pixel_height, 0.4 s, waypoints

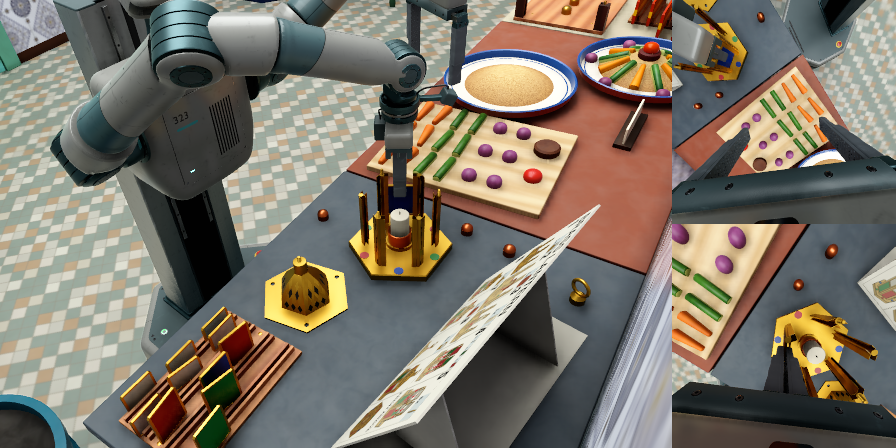R 69 700 864, 0 100 0, -11 0 -99, 3. L 156 553 1077, 0 100 0, -48 0 88, 128. Base. Camera 794, -5 67 74, 100 8 0

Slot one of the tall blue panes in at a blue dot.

R399195076499501499498 L432064241 B500500500
